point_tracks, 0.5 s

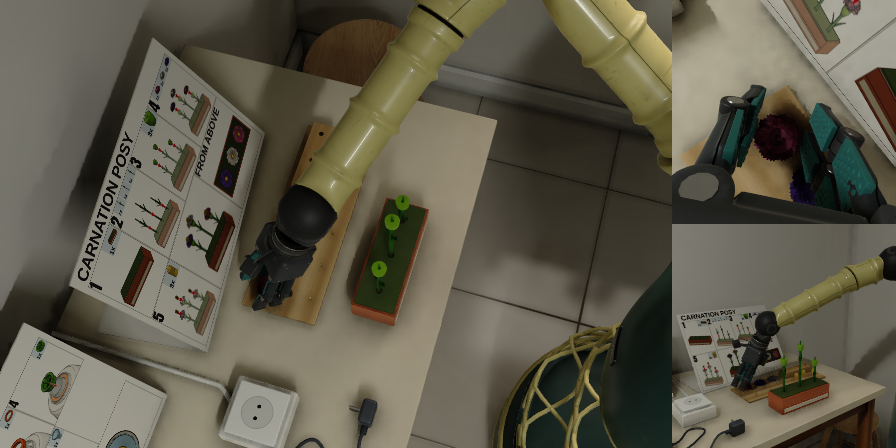R -121 101 1425, -35 52 78, -39 -84 38, 45. Base. Camera 1382, -4 -40 -92
0: (283.6, 248.4, 1.331)
1: (269.0, 301.4, 1.413)
2: (254.8, 267.3, 1.438)
base: (0.000, 0.000, 0.000)

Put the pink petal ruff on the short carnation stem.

0: (285.4, 239.8, 1.305)
1: (268.8, 291.5, 1.388)
2: (257.1, 261.7, 1.409)
